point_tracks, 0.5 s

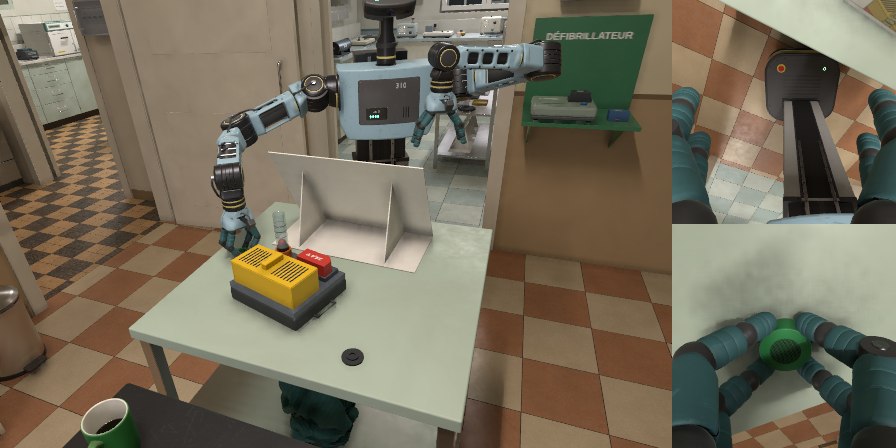R -257 74 1196, 5 88 47, -77 34 -55, 12, tips 19 -13 130, 19 15 130, -19 17 130, -19 -15 131. L 291 -241 1233, 5 88 47, -100 7 -2, 112, tips 19 66 131, 19 -66 131, -19 -66 131, -19 66 131. Base. Camera 632, -5 -88 -47
0: (234.7, 211.0, 1.140)
1: (246.8, 247.8, 1.205)
2: (236.7, 252.1, 1.187)
3: (0.019, -0.013, 0.130)
4: (0.019, 0.015, 0.130)
5: (-0.019, 0.017, 0.130)
6: (-0.019, -0.015, 0.131)
10: (440.2, 95.0, 1.176)
11: (414.5, 139.6, 1.232)
12: (460.6, 136.5, 1.234)
13: (0.019, 0.066, 0.131)
14: (0.019, -0.066, 0.131)
15: (-0.019, -0.066, 0.131)
16: (-0.019, 0.066, 0.131)
base: (0.000, 0.000, 0.000)

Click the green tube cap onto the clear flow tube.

0: (231.1, 189.3, 1.110)
1: (241.8, 229.0, 1.172)
2: (235.2, 231.6, 1.161)
3: (0.019, -0.001, 0.125)
4: (0.019, -0.005, 0.121)
5: (-0.019, -0.004, 0.122)
6: (-0.019, 0.005, 0.120)
10: (440.2, 95.0, 1.176)
11: (414.5, 139.5, 1.232)
12: (460.5, 136.5, 1.234)
